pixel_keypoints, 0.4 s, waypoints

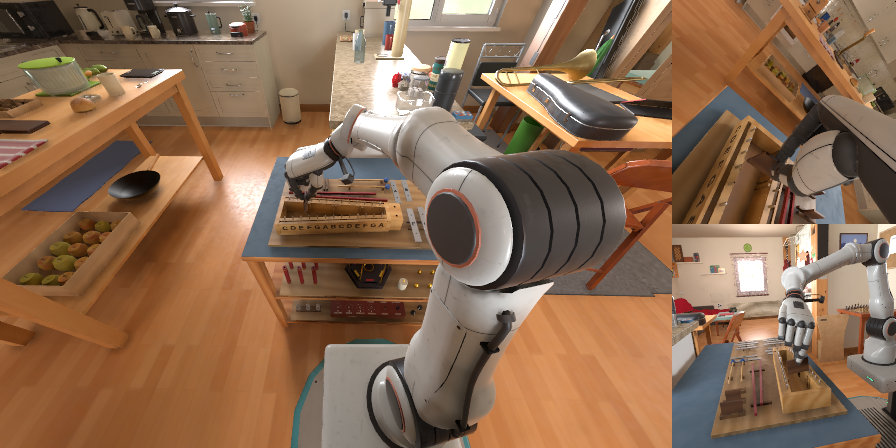R -100 -93 730, -9 50 86, -99 -12 -3, 0, tips 22 57 176, 24 77 178, 9 64 89, -14 60 80, -31 59 72. Base. Head 0 48. Camera 1349, 0 -67 -74

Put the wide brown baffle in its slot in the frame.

R467420507472459506465458506t502517494i502483493m500500500r500500500l501499500 B500500500 E501500
